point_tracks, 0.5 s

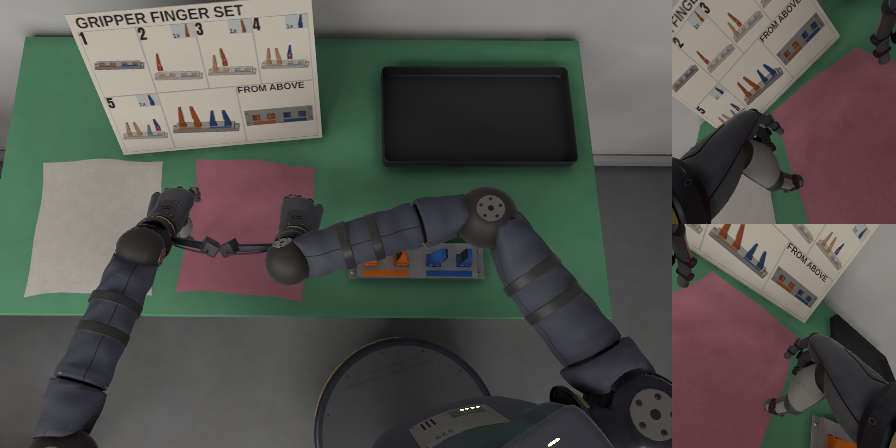R -81 5 1028, 0 25 97, 8 -97 25, 49, tips 15 3 125, 15 90 125, 6 44 75, -10 40 66, -22 39 59. L -281 -10 1030, 0 25 97, -8 97 -25, 48, tips 15 -3 125, 15 -90 125, 6 -43 74, -10 -40 66, -22 -39 59. Base. Camera 1040, 0 -25 -97
0: (288.7, 208.8, 0.911)
1: (291.9, 242.6, 1.019)
2: (295.4, 208.9, 1.036)
3: (0.015, 0.003, 0.125)
4: (0.015, 0.090, 0.125)
5: (0.006, 0.044, 0.075)
6: (-0.010, 0.040, 0.066)
7: (-0.022, 0.039, 0.059)
10: (174.2, 200.2, 0.914)
11: (189.8, 234.9, 1.021)
12: (194.9, 201.3, 1.038)
13: (0.015, -0.003, 0.125)
14: (0.015, -0.090, 0.125)
15: (0.006, -0.043, 0.074)
16: (-0.010, -0.040, 0.066)
17: (-0.022, -0.039, 0.059)
base: (0.000, 0.000, 0.000)

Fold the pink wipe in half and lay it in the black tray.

0: (290.1, 213.7, 0.937)
1: (293.1, 246.2, 1.045)
2: (296.4, 213.3, 1.062)
5: (0.006, 0.043, 0.074)
6: (-0.010, 0.040, 0.065)
7: (-0.021, 0.039, 0.059)
10: (178.7, 205.6, 0.941)
11: (193.4, 238.7, 1.049)
12: (198.3, 206.3, 1.066)
13: (0.015, -0.004, 0.125)
14: (0.015, -0.090, 0.126)
15: (0.006, -0.044, 0.073)
